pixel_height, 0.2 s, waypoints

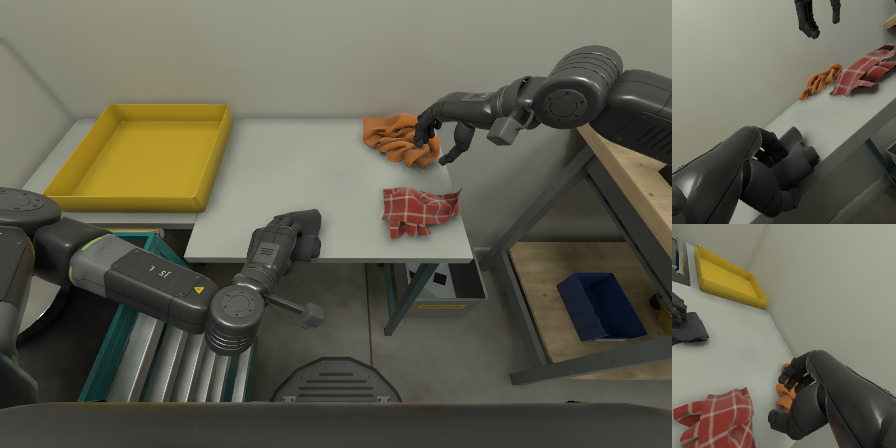R 182 366 414, -11 99 13, -66 -17 73, 39, tips 15 20 124, 21 74 125, 4 73 125, -12 74 122, -27 76 109. L -88 513 285, 9 88 46, -16 47 -87, 46, tips 15 -17 124, 21 -78 125, 4 -79 125, -12 -77 122, -27 -84 111. Base. Head 0 55. Camera 528, 0 83 56, 100 0 0

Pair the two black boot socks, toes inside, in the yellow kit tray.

R433148162500501500501t500499500i500499500m500500500r500500500l500500500 L291249017499500501489t500495500i500505500m500507500r500508500l499493498 B500500500
